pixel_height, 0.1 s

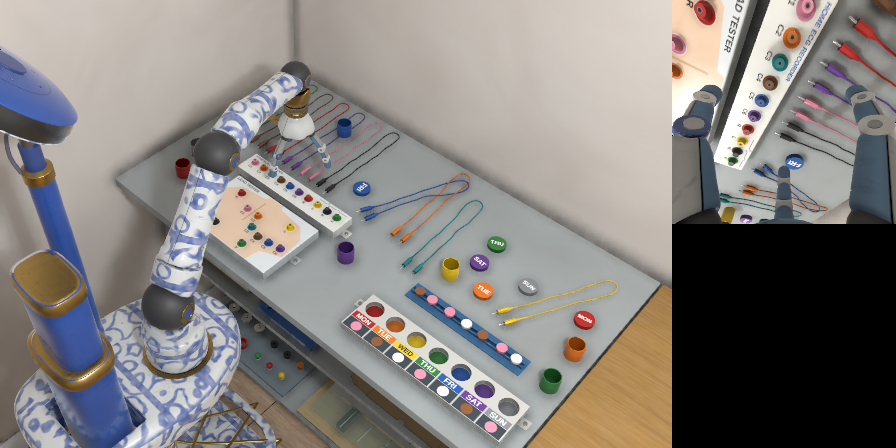R -79 1389 1553, -1 100 -1, 70 1 72, 142, tips 0 -82 147, 71 41 147, -71 41 147. Base. Camera 1487, 1 73 69, 100 -2 0

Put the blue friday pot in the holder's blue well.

R296157098m500500500 B535500507
